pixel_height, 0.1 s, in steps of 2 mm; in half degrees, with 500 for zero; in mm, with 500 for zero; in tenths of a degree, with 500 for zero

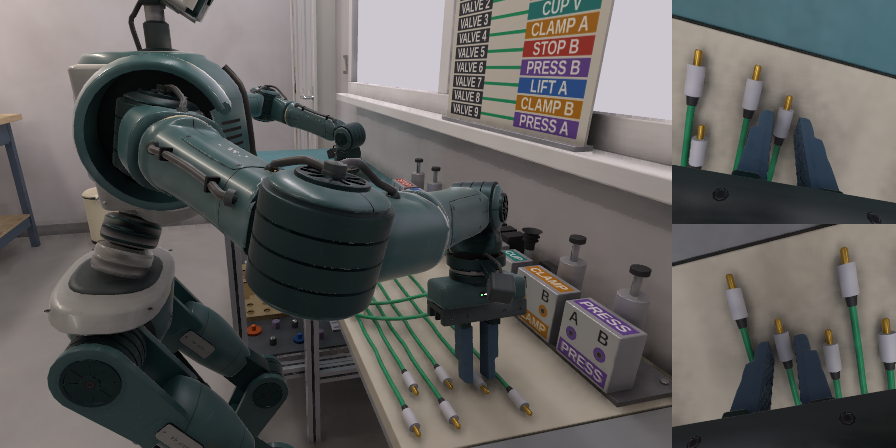R 179 363 455, 6 98 -20, -97 1 -23, 20. L 23 363 1106, -5 98 20, 97 0 24, 20. Base. Camera 1184, 0 34 94, 100 0 0

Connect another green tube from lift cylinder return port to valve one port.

R475373407500500500500 L344212407500500500500 B500500500
